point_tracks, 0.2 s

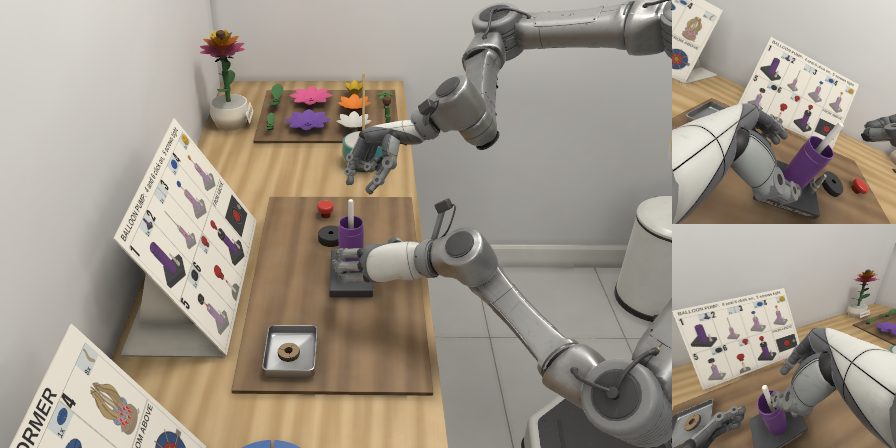R 48 -80 1305, -41 91 5, -75 -37 54, 16, tips 15 28 134, 16 74 136, 7 47 80, -11 44 71. L 51 51 1298, -31 -5 95, 93 -23 29, 71, tips 11 -7 134, 25 -95 136, 6 -95 135, -11 -96 131. Base. Camera 906, -2 -82 -58
0: (386.6, 122.7, 1.299)
1: (367.8, 184.1, 1.295)
2: (352.9, 177.6, 1.315)
3: (0.015, 0.028, 0.134)
4: (0.016, 0.074, 0.136)
5: (0.007, 0.047, 0.080)
6: (-0.011, 0.044, 0.071)
10: (386.4, 256.3, 1.184)
11: (384.1, 244.3, 1.311)
12: (339.6, 256.0, 1.284)
13: (0.011, -0.007, 0.134)
14: (0.025, -0.095, 0.136)
15: (0.006, -0.095, 0.135)
16: (-0.011, -0.096, 0.131)
base: (0.000, 0.000, 0.000)

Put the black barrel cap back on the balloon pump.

0: (387.3, 120.2, 1.297)
1: (368.6, 181.7, 1.294)
2: (353.8, 175.3, 1.313)
10: (386.2, 256.2, 1.184)
11: (384.0, 244.2, 1.311)
12: (339.4, 255.9, 1.284)
15: (0.006, -0.096, 0.135)
